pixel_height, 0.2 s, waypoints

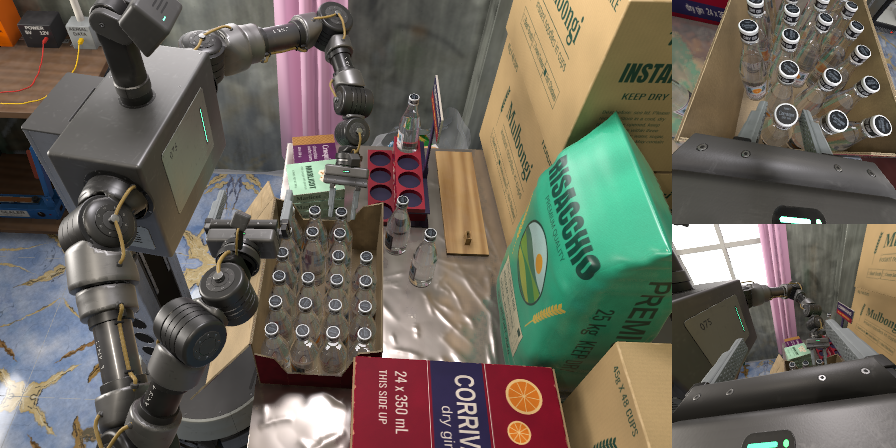R -131 727 648, 9 7 99, 99 -11 -8, 110. L 30 1080 912, -11 64 -76, -99 0 15, 46. Base. Camera 1279, 1 78 63, 100 -1 0

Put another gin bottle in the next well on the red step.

R254197552 L341213198500500500500 B500500500
